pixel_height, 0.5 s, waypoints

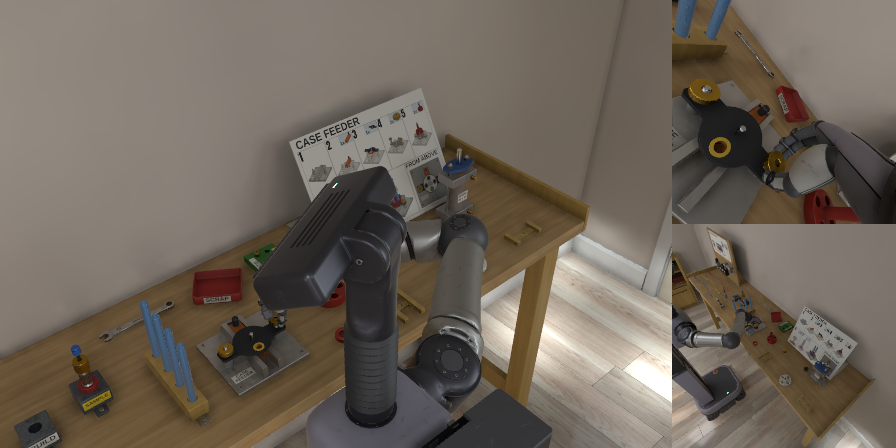R -154 1013 1041, 0 100 0, -62 0 78, 24, tips 13 21 104, 20 56 105, 5 57 106, -8 36 47. Base. Camera 1079, -2 60 80, 100 3 0

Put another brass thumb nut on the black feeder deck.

R274318061500500500504t500497500i500502500m500502500r500500500 B500500500
